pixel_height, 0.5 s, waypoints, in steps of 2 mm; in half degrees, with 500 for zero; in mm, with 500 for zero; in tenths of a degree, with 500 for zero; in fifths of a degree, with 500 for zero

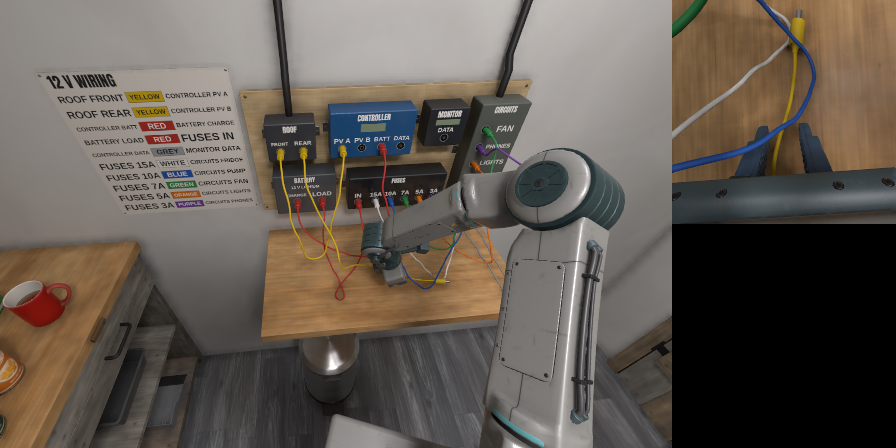R 175 680 522, 37 89 27, 14 24 -96, 30. Base. Head 15 43. Camera 1576, 0 68 73, 100 0 0

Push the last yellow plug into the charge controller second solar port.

R398274446500500500470 B500500500
